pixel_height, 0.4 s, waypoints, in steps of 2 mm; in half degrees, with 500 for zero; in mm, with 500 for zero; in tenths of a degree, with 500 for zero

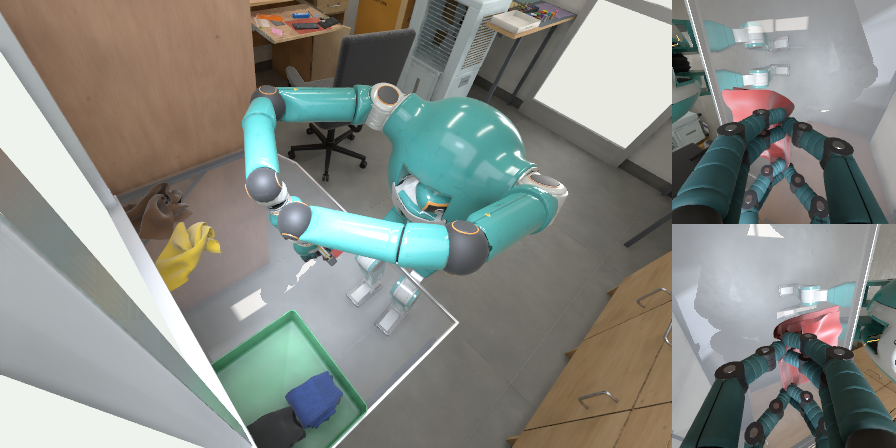R -7 697 522, 36 91 21, 71 -41 57, 0, tips 0 -6 146, 12 6 146, -12 6 147. L 45 696 461, 27 91 33, -72 42 -56, 0, tips 0 6 145, 12 -6 147, -12 -4 147. Base. Camera 1574, 9 78 62, 99 -12 0

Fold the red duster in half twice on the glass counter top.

R291237433499500503500t500524486i500484492m500480490 L310258434498501501500t500477487i500518491m500518491 B500500500
